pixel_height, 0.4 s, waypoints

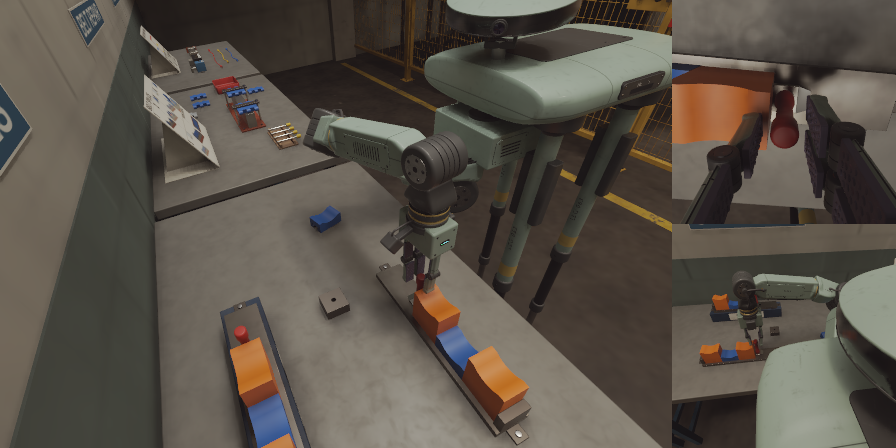R 115 494 423, 0 100 0, -49 0 87, 30. Base. Camera 598, -6 64 77, 100 9 0

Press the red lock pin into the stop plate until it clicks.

R420276104500500500520 B500500500
